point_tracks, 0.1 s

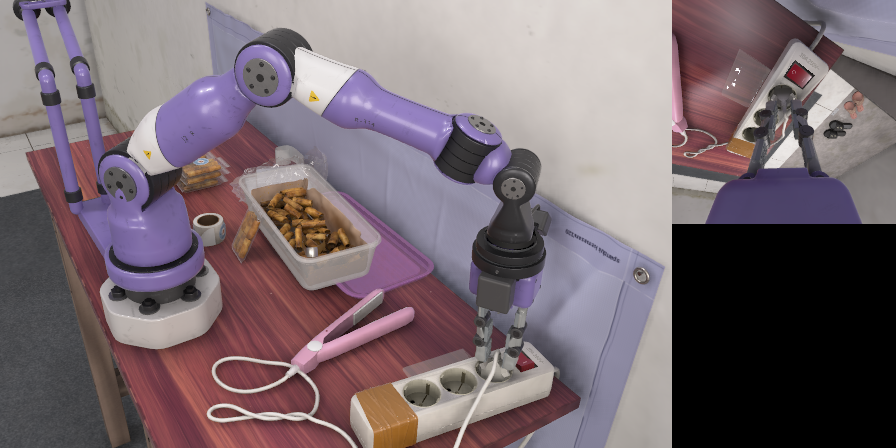R 172 135 729, 3 86 52, 87 23 -43, 17. Camera 565, 0 -85 -52
0: (507.0, 256.1, 0.667)
1: (479.7, 344.2, 0.737)
2: (513.2, 354.8, 0.721)

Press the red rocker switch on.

0: (508.5, 253.0, 0.669)
1: (479.4, 340.9, 0.739)
2: (517.6, 352.7, 0.721)
